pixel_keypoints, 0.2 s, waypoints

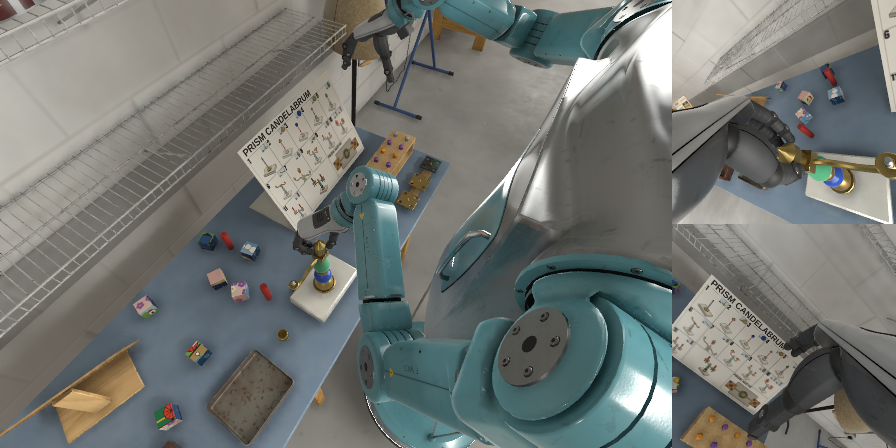R 74 -359 792, 3 56 83, -85 -42 31, 96, tips 15 -12 123, 21 106 124, 4 106 125. L -38 48 747, 3 55 83, 99 -13 6, 27, tips 15 -24 124, 24 -66 125, 6 -66 125. Base. Camera 875, -3 -56 -83

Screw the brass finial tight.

R534188500553280499509260500 L477484500489539488475524511t500499500i500501500m501502500 B500500500
